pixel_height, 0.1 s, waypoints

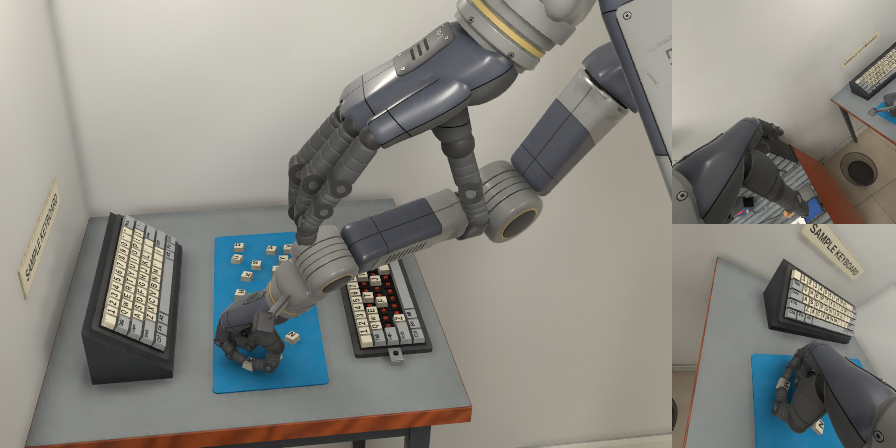R -122 746 837, 0 100 0, -89 0 46, 5, tips 18 32 107, 18 59 108, 7 44 70, -10 40 63, -21 39 56. L 40 275 469, 0 100 0, 100 0 1, 96, tips 15 12 123, 21 -106 124, 4 -106 125, -13 -107 122, -28 -104 102. Base. Camera 750, 0 52 85, 100 0 0

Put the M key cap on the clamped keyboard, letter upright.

R256350024499489500495t499506497i501493497m500500496r500500496l500501497 L392209474500500500500 B500501500
